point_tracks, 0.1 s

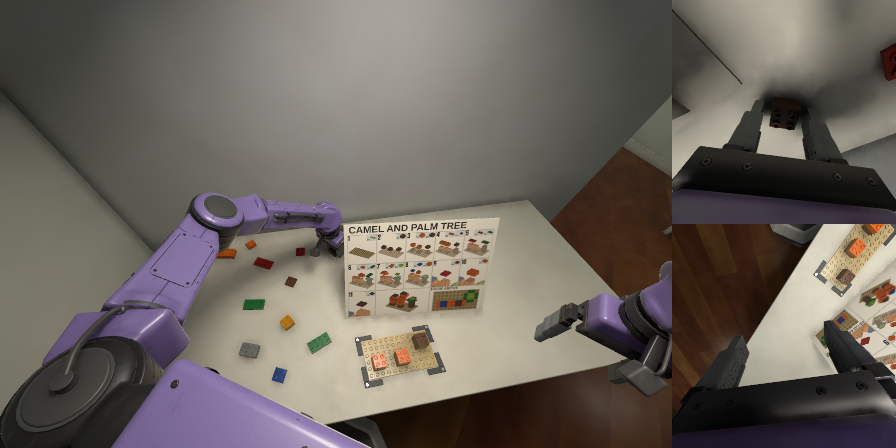R 394 207 417, 0 65 76, -81 -45 38, 94. L -5 90 920, 12 54 83, -75 -50 43, 49. Base. Camera 1537, 0 -65 -76
0: (645.4, 324.8, 0.326)
1: (620.7, 374.1, 0.395)
2: (538.4, 329.4, 0.439)
10: (329.2, 230.9, 0.820)
11: (326.7, 243.1, 0.934)
12: (341.0, 253.5, 0.905)
base: (0.000, 0.000, 0.000)

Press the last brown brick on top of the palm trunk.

10: (329.2, 230.9, 0.820)
11: (330.8, 246.1, 0.926)
12: (336.7, 250.4, 0.914)
